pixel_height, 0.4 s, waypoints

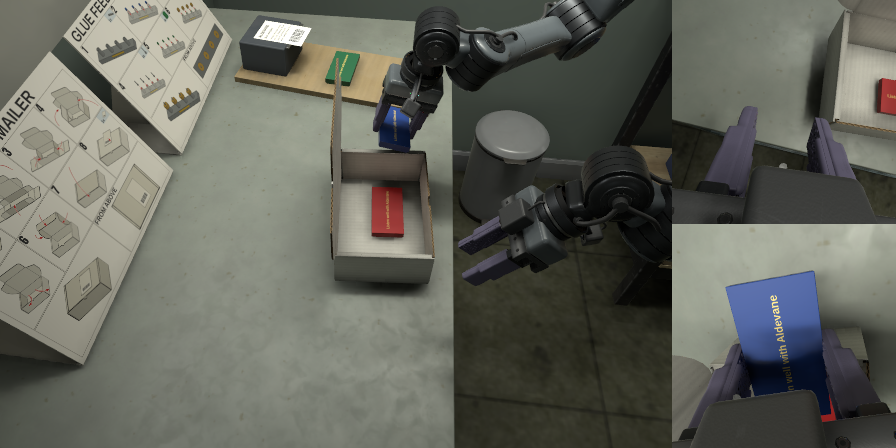R 107 679 780, -23 97 11, 97 24 -5, 56. L 188 623 436, -64 76 2, 4 1 100, 42. Base. Camera 791, 0 78 63, 100 0 0

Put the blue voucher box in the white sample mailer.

R388175095499499488499 L472260168 B500500500
